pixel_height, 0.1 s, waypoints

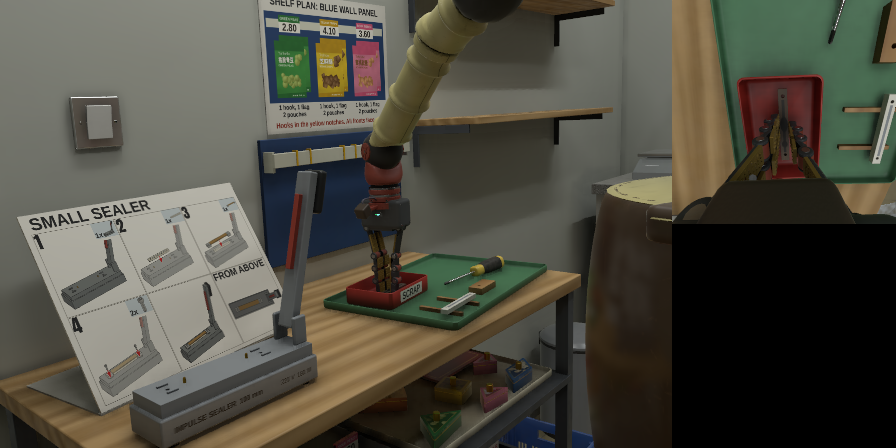R 91 349 1263, 1 100 -1, 82 -1 -57, 13. Camera 380, -1 17 99, 100 5 0

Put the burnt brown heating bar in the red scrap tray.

R388284030500499500494
